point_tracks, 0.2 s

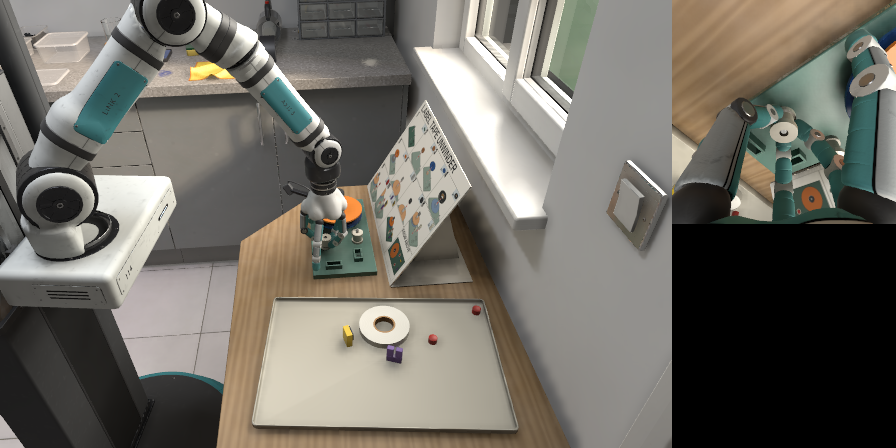R -26 39 1230, 2 80 60, 99 -7 7, 16, tips 0 -15 146, 89 -29 145, 9 13 146, -10 13 146, -89 -29 145. Base. Camera 820, -2 -80 -60
0: (322.8, 198.3, 1.157)
1: (317.0, 239.9, 1.228)
2: (331.8, 238.7, 1.231)
3: (0.000, -0.015, 0.146)
4: (0.089, -0.029, 0.145)
5: (0.009, 0.013, 0.146)
6: (-0.010, 0.013, 0.146)
7: (-0.089, -0.029, 0.145)
base: (0.000, 0.000, 0.000)

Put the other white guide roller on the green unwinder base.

0: (322.9, 200.4, 1.161)
1: (320.3, 241.4, 1.233)
2: (328.7, 240.8, 1.235)
3: (0.000, 0.004, 0.134)
5: (0.002, -0.001, 0.138)
6: (-0.001, -0.002, 0.136)
7: (-0.090, -0.029, 0.145)
